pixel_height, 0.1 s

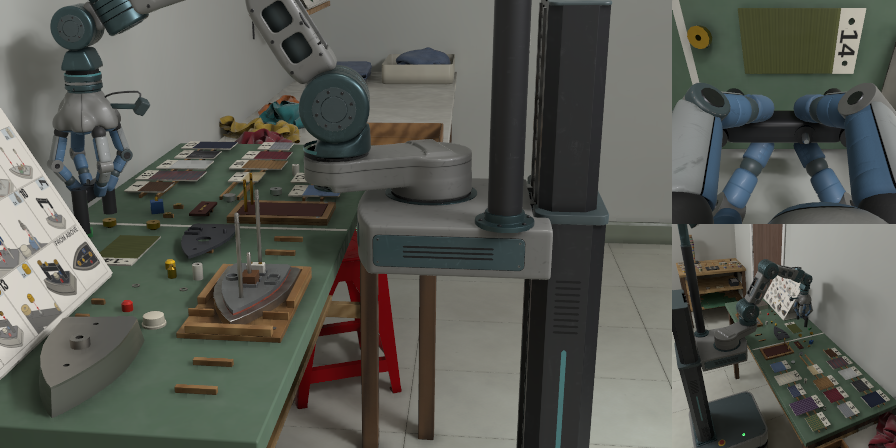R -418 382 1440, -1 100 0, -80 -1 -60, 32, tips 0 -25 157, 25 0 157, 0 26 157, -26 0 157. Base. Camera 493, -1 31 95, 100 2 0

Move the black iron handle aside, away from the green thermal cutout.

R108170123500500500485t500513494i481500490m500480490r520500490
